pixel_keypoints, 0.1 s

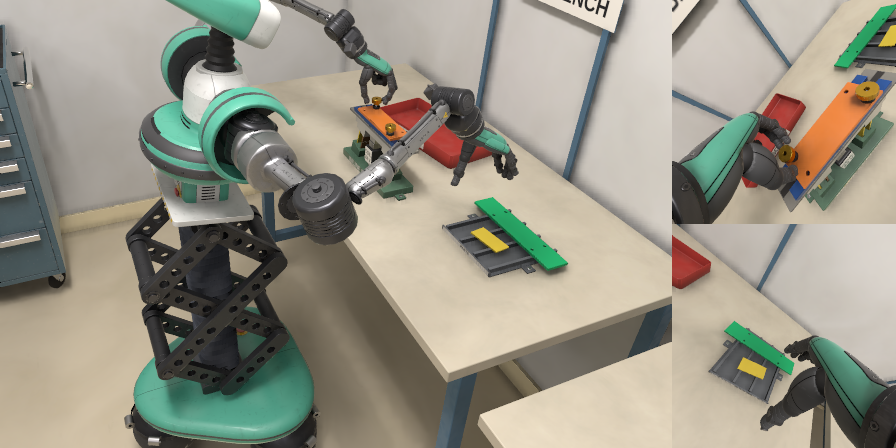R 304 -104 1325, -2 81 59, 92 -22 33, 96, tips 15 -12 123, 21 106 124, 4 106 125, -13 107 122, -28 104 102. L 109 -339 1686, -3 81 59, -100 2 -8, 33, tips 15 -22 125, 23 -71 125, 6 -71 125, -10 -40 64, -22 -40 56. Base. Camera 1750, 2 -81 -58

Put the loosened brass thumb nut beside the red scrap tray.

R650350500 L543248501529309507551315494t500500500i500500500m500499500r500500502l500500501 B500500500
